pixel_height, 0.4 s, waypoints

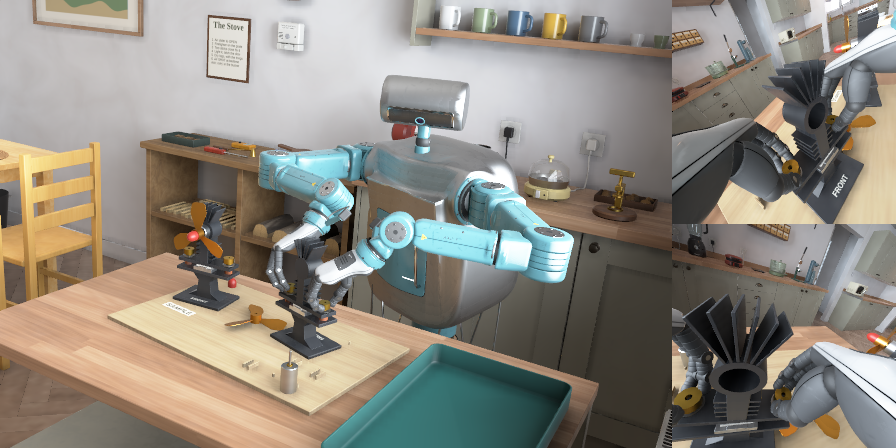R -53 580 1443, 9 91 -41, -97 0 -22, 14, tips 11 33 123, 22 59 124, 4 66 125. L 23 581 1361, -12 94 32, 93 0 36, 14, tips 18 -33 124, 23 -64 126, 4 -60 123. Base. Camera 707, 2 29 96, 100 -7 0

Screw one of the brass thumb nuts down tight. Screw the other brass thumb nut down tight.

R290285124501523499486t510528488i499486494m500487495 L325303124501522500486t499474489i497522491m500503498 B500500500
